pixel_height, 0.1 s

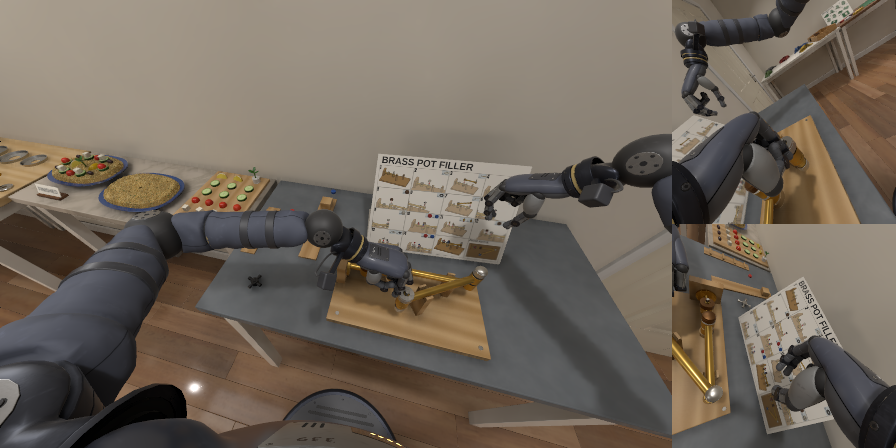R 375 368 356, 0 100 0, -59 0 81, 22, tips 15 29 124, 23 66 126, 7 65 125, -10 40 66, -22 39 60. L 132 464 224, 31 94 -15, -93 33 13, 0, tips 21 -44 80, 18 -44 123, 6 -44 74, -10 -40 66, -22 -39 60. Base. Camera 610, 0 74 68, 100 0 0

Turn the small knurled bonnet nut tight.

R500218242500500500500t500500500i500500500m500500500r500500500l500500500 L400287146500500500500t500500500i500496502m500500500r500500500l500500500 B500500500
